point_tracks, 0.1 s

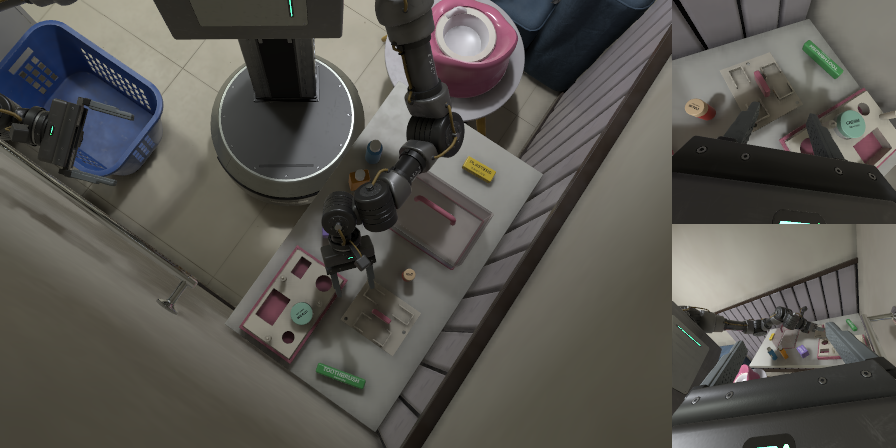R -388 -134 1050, 96 26 9, -26 96 1, 110. L 43 143 1346, 17 79 59, -97 25 -5, 66. Base. Camera 1445, 1 -17 -99
0: (48.6, 129.2, 1.039)
1: (125.9, 112.4, 1.049)
2: (107.0, 183.1, 1.050)
10: (345.5, 245.3, 1.275)
11: (335.5, 290.3, 1.344)
12: (371.9, 280.8, 1.348)
base: (0.000, 0.000, 0.000)

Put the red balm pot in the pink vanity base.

0: (48.7, 129.1, 1.038)
1: (126.1, 112.4, 1.049)
2: (107.2, 183.1, 1.050)
10: (349.4, 243.2, 1.276)
11: (346.5, 289.2, 1.345)
12: (380.5, 273.4, 1.352)
